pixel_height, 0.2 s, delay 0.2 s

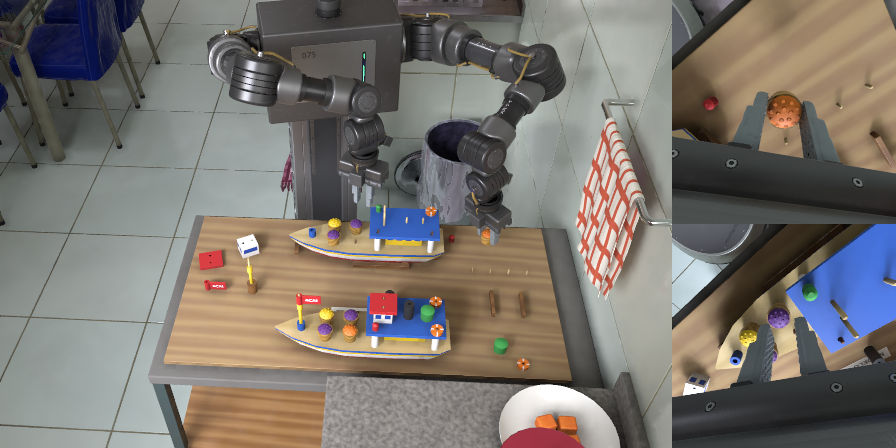R 54 1167 1281, 1 100 1, 89 0 -46, 23. L 362 1243 1230, 16 98 12, 61 0 -80, 32. Base. Camera 1328, -1 70 72, 100 1 0

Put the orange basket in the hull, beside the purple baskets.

R321204153500525501529 L468217143500535500468 B500500500
